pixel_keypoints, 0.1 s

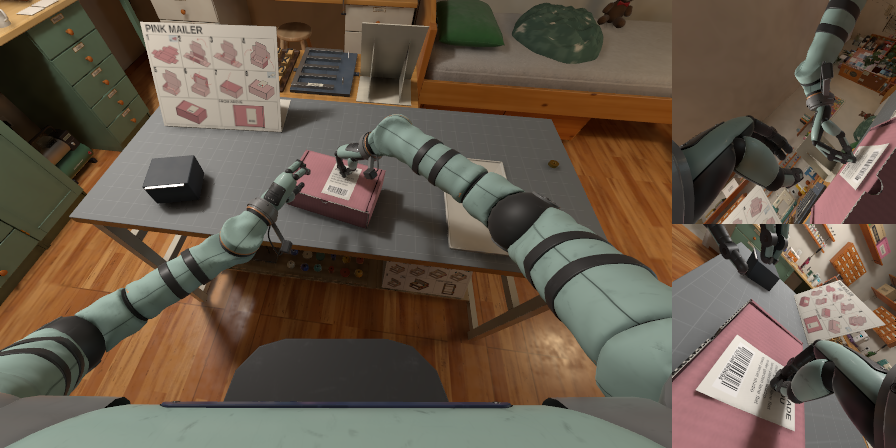R 24 -136 730, -6 51 86, -81 -53 26, 0, tips 10 40 102, 18 39 104, 3 42 104. L -75 -104 625, 37 -37 85, -35 79 50, 22, tips 13 -22 104, 17 -56 105, 3 -57 106. Base. Head 0 55. Camera 624, 0 -54 -84

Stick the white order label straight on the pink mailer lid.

R512374505511427504505422504t503504499i499497499m501499499 L416432496450434495455414504t500500500i500500500m500501500 B500500500
